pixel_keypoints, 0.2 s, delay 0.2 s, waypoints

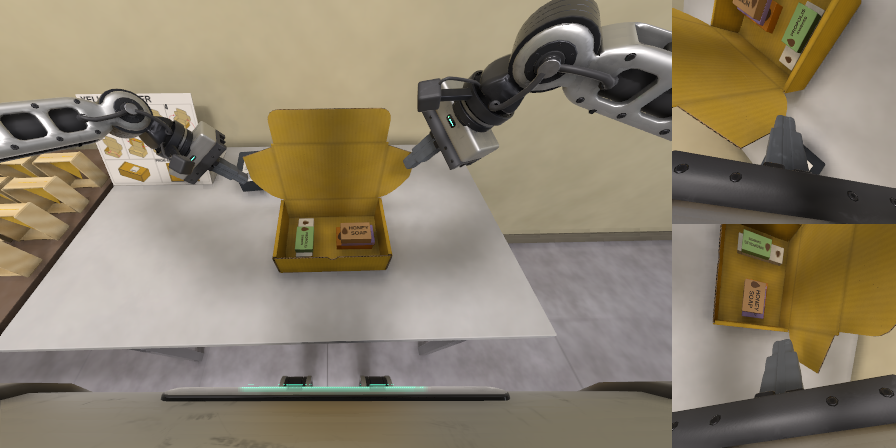R 137 -113 406, -34 28 90, -36 -92 15, 0. L -215 -106 516, 55 31 78, -76 56 32, 0. Base. Head 0 54. Camera 537, 0 -58 -81

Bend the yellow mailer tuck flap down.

R617298521561382507555368499 L341369519397419509402411505 B500500500
